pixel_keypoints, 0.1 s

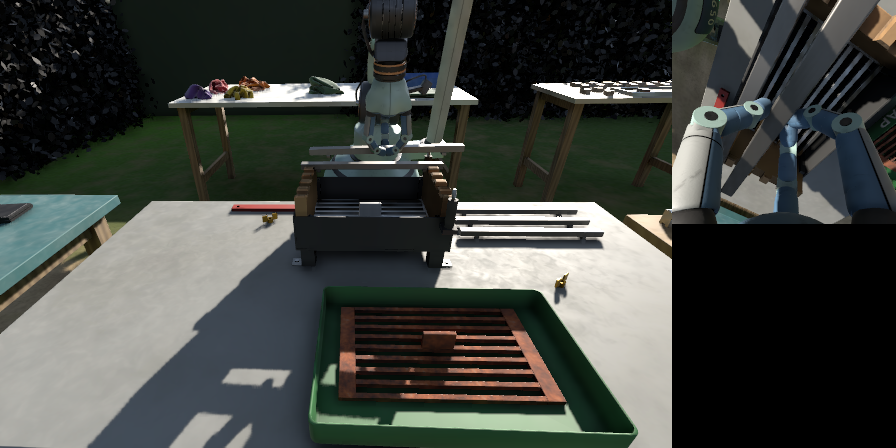R 106 -159 736, 5 77 64, -4 64 -77, 12, tips 0 -20 146, 5 9 141, -6 9 141. Base. Camera 451, -2 -87 -50

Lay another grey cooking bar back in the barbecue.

R537315517536394509536400522t500525487i484485486m516485486
